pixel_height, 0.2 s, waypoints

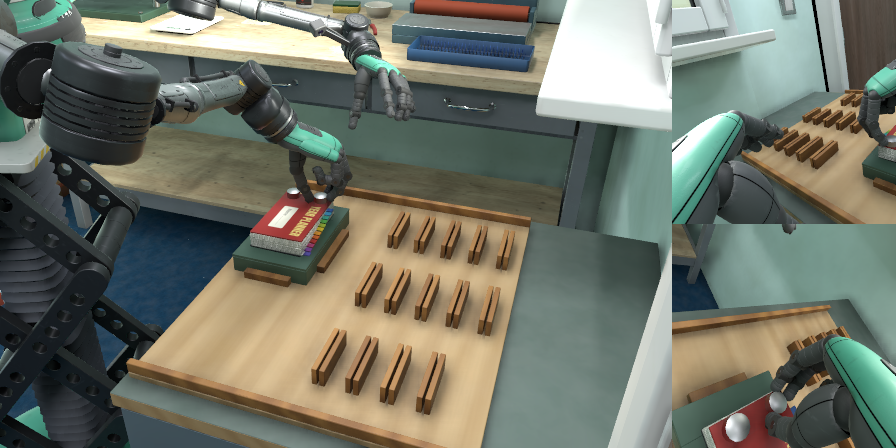R -29 497 922, 3 100 0, 96 -3 27, 18, tips 15 30 125, 24 64 125, 6 63 125, -10 40 66, -22 39 60. L 64 443 1108, -11 78 -62, -59 45 67, 96, tips 15 12 123, 21 -106 124, 4 -106 125, -13 -107 122, -28 -104 102. Base. Camera 580, 0 52 86, 100 0 0

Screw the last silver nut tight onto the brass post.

R318193081500517500482t502519494i498491498m499491497r500500498l501500499 L372117137 B500500500
